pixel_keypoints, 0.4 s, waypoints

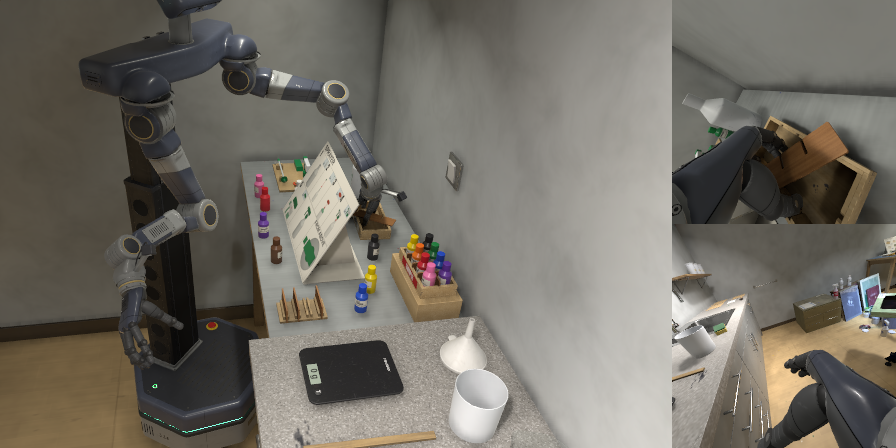R -382 262 1269, 68 71 16, -33 49 -81, 96, tips 15 -12 123, 21 106 124, 4 106 125, -13 107 122, -28 104 102. L 110 -23 1970, -26 80 54, -28 47 -84, 58, tips 15 -10 124, 24 -83 126, 6 -83 126, -10 -40 66, -21 -39 59. Base. Camera 1067, 6 -84 -54

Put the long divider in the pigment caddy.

R288619500343650500313701500t500500500 L542442496530495496538478499t500499500i500501500m500501500r500500500l501500500 B500500500
